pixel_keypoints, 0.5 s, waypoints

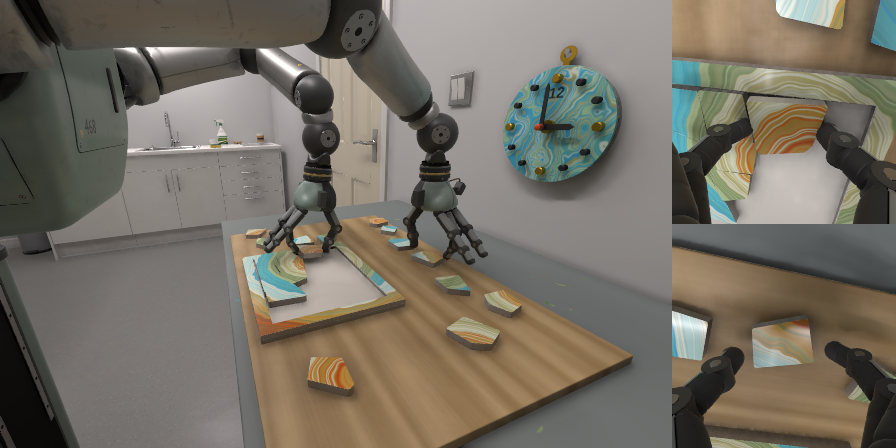R 204 48 655, 4 95 31, 61 23 -76, 67, tips 0 -43 145, 23 103 129, 0 42 147, -23 103 129. L -56 49 673, -11 96 26, 93 1 37, 51, tips 0 36 145, 23 -91 138, 0 -33 147, -23 -96 135. Base. Camera 305, -2 -95 -31

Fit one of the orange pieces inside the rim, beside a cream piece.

R595463511578535501605550519t500508500i500500500m500492500r500500500 L478453499489532502455533498t500501500i500499499m500499500r500499499 B500500500
